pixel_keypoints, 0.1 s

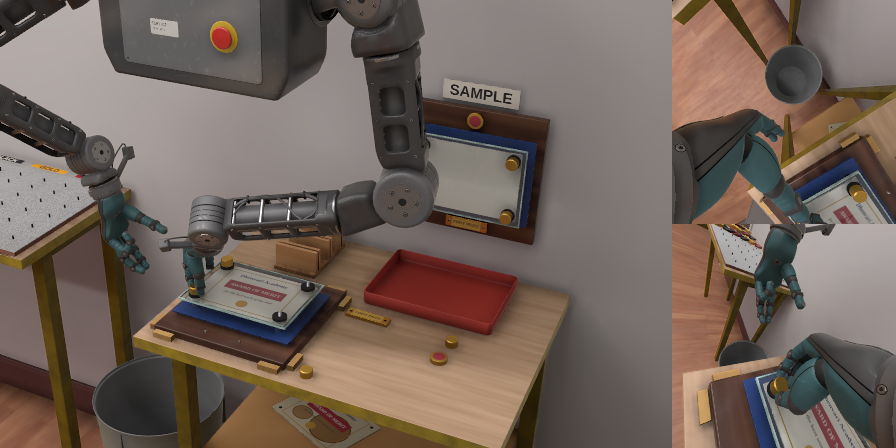R -267 120 1780, -1 88 48, -29 -46 84, 12, tips 12 33 124, 24 62 125, 5 59 124, -10 43 56. L -372 49 1864, 78 62 -8, 46 -66 -59, 96, tips 15 12 123, 24 -106 124, 6 -106 125, -10 -41 66. Base. Camera 1025, 1 -88 -47

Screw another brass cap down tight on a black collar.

R357509499361594502359586496t516532485i496484494m500488494r500500500 L271480500t500500500i500500501m500500500r500500500 B500500500
